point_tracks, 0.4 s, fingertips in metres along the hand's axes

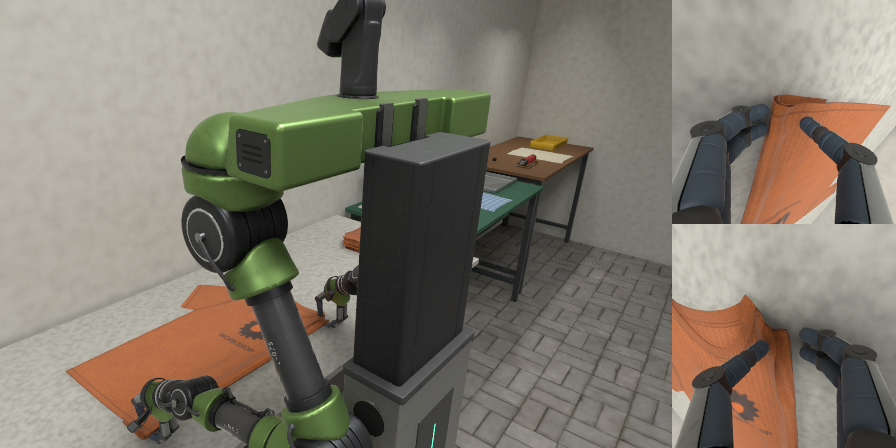R -29 297 1553, -30 79 54, 72 55 -41, 33, tips 0 -26 146, 12 25 147, -12 25 147. L -419 454 1106, -39 70 60, -78 -60 19, 34, tips 0 26 146, 12 -25 147, -12 -25 147. Base. Camera 1670, 3 -93 -36
0: (337.0, 289.4, 1.489)
1: (319.8, 311.2, 1.565)
2: (331.8, 321.7, 1.542)
3 thumb: (0.000, -0.026, 0.146)
4 index: (0.012, 0.025, 0.147)
5 middle: (-0.012, 0.025, 0.147)
10: (159.1, 397.8, 1.034)
11: (141.5, 415.4, 1.111)
12: (158.3, 431.6, 1.101)
13 thumb: (0.000, 0.026, 0.146)
14 index: (0.012, -0.025, 0.147)
15 middle: (-0.012, -0.025, 0.147)
base: (0.000, 0.000, 0.000)

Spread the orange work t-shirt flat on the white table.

0: (335.9, 281.0, 1.482)
1: (319.7, 304.6, 1.556)
2: (332.5, 314.7, 1.532)
3 thumb: (0.000, -0.027, 0.146)
4 index: (0.012, 0.026, 0.147)
5 middle: (-0.012, 0.026, 0.147)
10: (157.9, 386.2, 1.026)
11: (140.6, 406.3, 1.102)
12: (158.6, 423.1, 1.089)
13 thumb: (0.000, 0.027, 0.146)
14 index: (0.012, -0.027, 0.147)
15 middle: (-0.012, -0.027, 0.147)
